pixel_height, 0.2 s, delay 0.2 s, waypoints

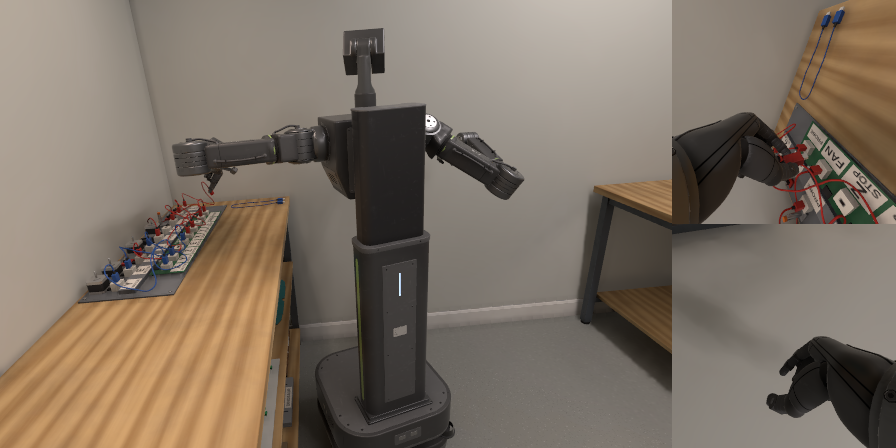R 456 388 1686, 33 68 66, -83 -12 54, 17, tips 13 19 104, 13 60 105, 5 36 62, -8 34 55, -18 33 50. L -502 386 1465, -48 88 -4, 3 -2 -100, 3, tips 13 -27 105, 13 -50 106, 5 -37 53, -8 -36 47, -18 -35 43. Base. Camera 526, -2 36 93, 100 6 0

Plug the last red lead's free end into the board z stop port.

R446162137500500500499t500500500i500500500m500500500r500499499l501500499 L195203100502496535497t500495499i500505499m500500503r500502503l501501502 B500500500
